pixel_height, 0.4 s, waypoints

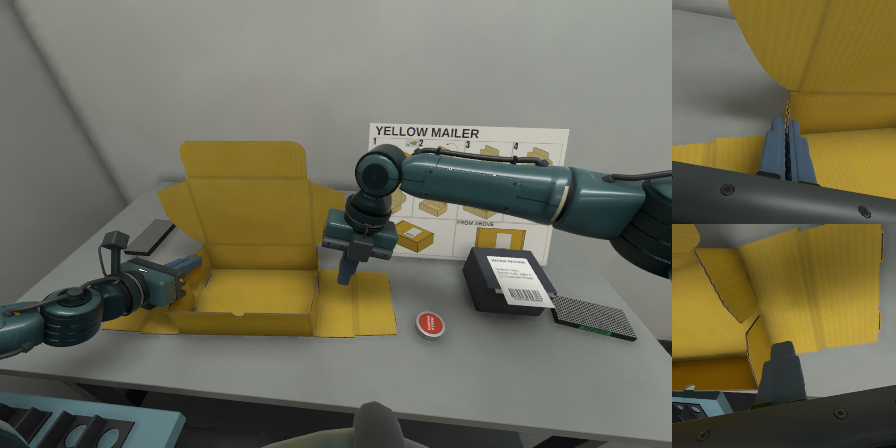R 14 383 325, -24 97 -8, 97 23 -5, 0. L -293 416 392, 30 41 86, 94 -1 -33, 2. Base. Head 7 39. Camera 478, 0 63 78, 100 0 0

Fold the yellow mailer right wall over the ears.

R389275084506500518500 L193264054500500502498 B500500500
